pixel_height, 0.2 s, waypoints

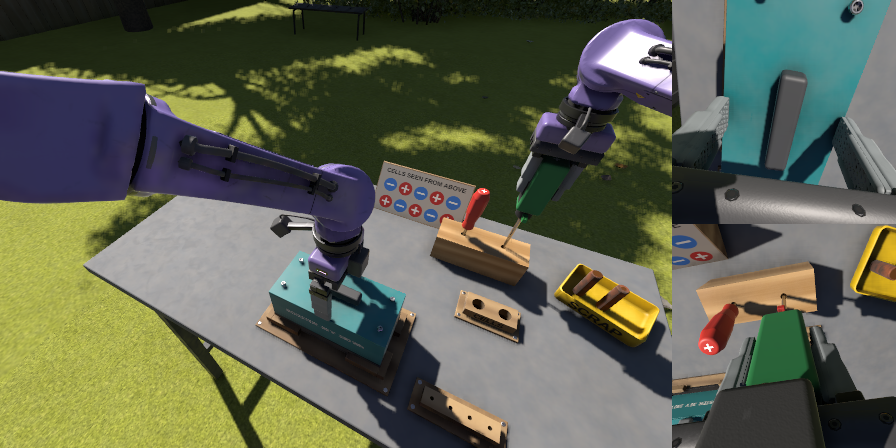R 368 340 428, -1 100 -2, 90 0 -44, 46. L 2 451 288, 0 100 0, 45 0 89, 94. Base. Head 3 45. Camera 571, 0 71 70, 100 0 0

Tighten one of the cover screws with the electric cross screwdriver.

R543179248500500500490 L336287121501500500500 B501500500
